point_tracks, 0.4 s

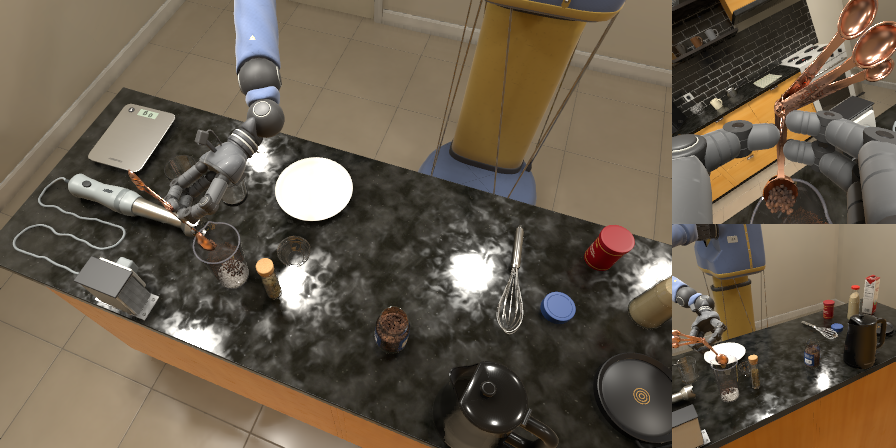R -304 -14 926, -61 76 -21, -61 -28 74, 4, tips 0 -16 159, 15 11 160, -15 10 161. Camera 1032, -4 -51 -86
0: (218.2, 169.4, 0.951)
1: (179.2, 217.2, 0.917)
2: (174.7, 213.8, 0.935)
3: (0.000, -0.016, 0.159)
4: (0.015, 0.011, 0.160)
5: (-0.015, 0.010, 0.161)

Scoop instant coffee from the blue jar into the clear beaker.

0: (227.6, 171.3, 0.996)
1: (187.1, 208.5, 0.931)
2: (182.1, 207.4, 0.945)
3: (0.000, -0.013, 0.158)
4: (0.015, 0.009, 0.159)
5: (-0.015, 0.006, 0.158)
